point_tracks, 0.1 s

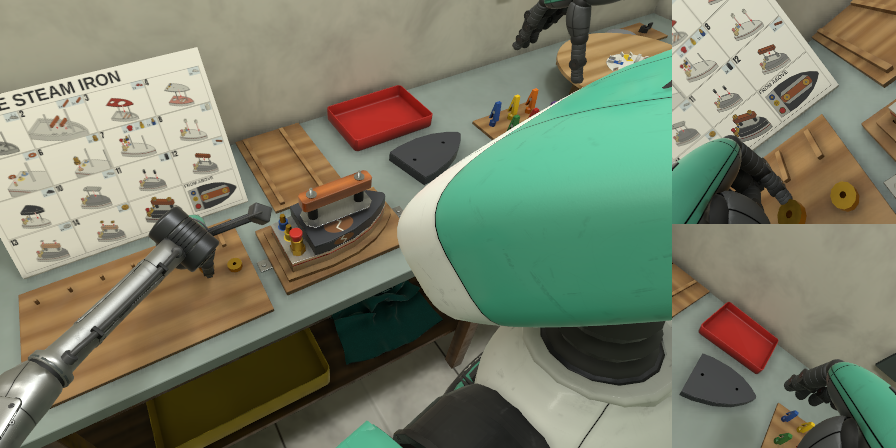R 326 -256 691, 2 66 75, -45 -66 60, 96, tips 15 -12 123, 21 106 124, 4 106 125, -13 107 122, -28 104 102. L -219 66 752, -1 64 77, 47 68 -56, 10, tips 15 -29 124, 15 -63 125, 7 -45 62, -10 -43 56, -22 -42 51. Base. Camera 655, -2 -67 -75
0: (576.8, -27.9, 0.601)
1: (576.2, 74.0, 0.656)
2: (520.5, 40.8, 0.726)
3: (0.015, -0.012, 0.123)
4: (0.021, 0.106, 0.124)
5: (0.004, 0.106, 0.125)
6: (-0.013, 0.107, 0.122)
7: (-0.028, 0.104, 0.102)
10: (186.6, 215.6, 0.659)
11: (206.9, 268.8, 0.743)
12: (201.5, 255.8, 0.760)
13: (0.015, -0.029, 0.124)
14: (0.015, -0.063, 0.125)
15: (0.007, -0.045, 0.062)
16: (-0.010, -0.043, 0.056)
17: (-0.022, -0.042, 0.051)
base: (0.000, 0.000, 0.000)

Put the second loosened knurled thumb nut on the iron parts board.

0: (576.8, -28.1, 0.601)
1: (576.2, 73.9, 0.656)
2: (520.6, 40.6, 0.726)
10: (190.3, 225.2, 0.675)
11: (208.9, 274.0, 0.762)
12: (205.3, 265.3, 0.773)
13: (0.016, -0.046, 0.120)
14: (0.018, -0.048, 0.120)
16: (-0.010, -0.044, 0.056)
